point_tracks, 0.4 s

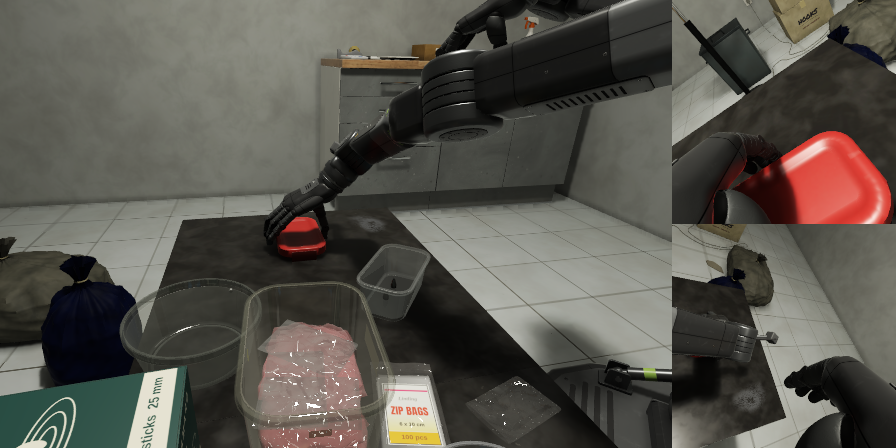R 239 -260 694, -2 92 39, -84 -22 49, 96, tips 15 -12 123, 21 106 124, 4 106 125, -13 107 122, -28 104 102. L -80 24 854, -10 88 47, 97 -2 23, 96, tips 15 8 123, 21 -107 122, 4 -111 121, -12 -112 119, -28 -109 99. Camera 875, 2 -92 -39
0: (481.3, -1.4, 0.647)
1: (504.8, 77.5, 0.666)
2: (438.4, 74.8, 0.722)
3: (0.015, -0.012, 0.123)
4: (0.021, 0.106, 0.124)
5: (0.004, 0.106, 0.125)
6: (-0.013, 0.107, 0.122)
7: (-0.028, 0.104, 0.102)
10: (301.3, 183.0, 0.797)
11: (324.3, 233.3, 0.867)
12: (271.4, 234.6, 0.841)
13: (0.015, 0.008, 0.123)
14: (0.021, -0.107, 0.122)
15: (0.004, -0.111, 0.121)
16: (-0.012, -0.112, 0.119)
17: (-0.028, -0.109, 0.099)

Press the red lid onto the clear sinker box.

0: (481.2, -1.3, 0.647)
1: (504.7, 77.6, 0.666)
2: (438.3, 74.9, 0.722)
10: (301.3, 183.0, 0.797)
11: (323.1, 233.3, 0.867)
12: (272.6, 234.5, 0.841)
13: (0.015, 0.012, 0.123)
14: (0.021, -0.105, 0.125)
15: (0.004, -0.107, 0.125)
16: (-0.012, -0.104, 0.122)
17: (-0.028, -0.104, 0.102)
